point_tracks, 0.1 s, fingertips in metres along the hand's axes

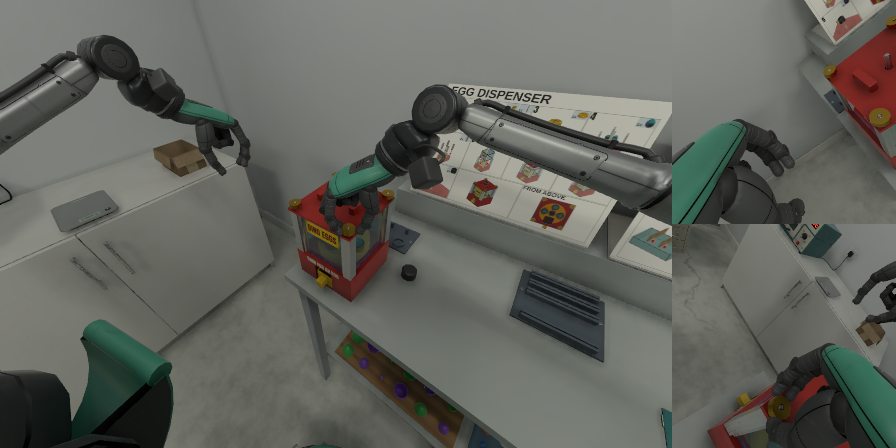R 25 6 427, 2 73 68, -98 -12 16, 22, tips 15 29 124, 24 65 125, 6 69 125, -10 40 64, -21 39 58. L -218 -125 503, 6 76 65, -63 53 -56, 31, tips 15 -24 125, 24 -70 125, 6 -70 125, -10 -41 66, -22 -39 59. Base. Head 25 34. Camera 1308, -5 -76 -65
0: (350.6, 165.8, 0.345)
1: (361.0, 227.6, 0.424)
2: (337.4, 224.7, 0.431)
3 thumb: (0.015, 0.029, 0.124)
4 index: (0.024, 0.065, 0.125)
5 middle: (0.006, 0.069, 0.125)
6 ring: (-0.010, 0.040, 0.064)
7 little: (-0.021, 0.039, 0.058)
10: (207.4, 100.7, 0.425)
11: (219.4, 168.2, 0.488)
12: (241.0, 158.5, 0.517)
13 thumb: (0.015, -0.024, 0.125)
14 index: (0.024, -0.070, 0.125)
15 middle: (0.006, -0.070, 0.125)
16 ring: (-0.010, -0.041, 0.066)
17 little: (-0.022, -0.039, 0.059)
base: (0.000, 0.000, 0.000)
head: (0.433, 0.599)

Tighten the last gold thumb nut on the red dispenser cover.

0: (352.2, 165.3, 0.345)
1: (359.4, 223.7, 0.431)
2: (339.5, 227.8, 0.423)
3 thumb: (0.016, 0.035, 0.123)
4 index: (0.023, 0.064, 0.124)
5 middle: (0.006, 0.065, 0.124)
6 ring: (-0.010, 0.041, 0.066)
7 little: (-0.021, 0.039, 0.059)
10: (207.3, 100.6, 0.425)
11: (219.3, 168.1, 0.488)
12: (240.8, 158.4, 0.517)
14 index: (0.024, -0.071, 0.125)
17 little: (-0.021, -0.039, 0.059)
head: (0.431, 0.599)
